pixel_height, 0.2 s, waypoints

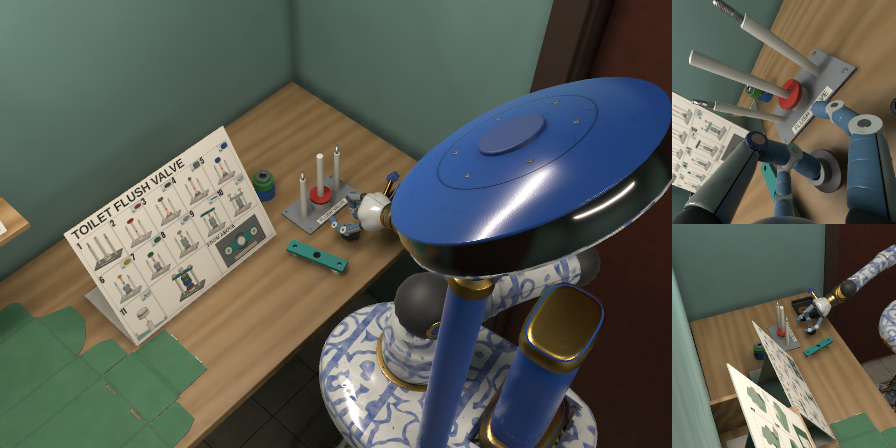R 19 1395 1182, -68 43 59, 33 90 -27, 61, tips 0 28 102, 38 22 147, -38 21 147. Base. Camera 1472, 0 78 63, 100 0 0

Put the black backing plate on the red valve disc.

R352215076499494500499t500501499i500500500m500500500 B500500500
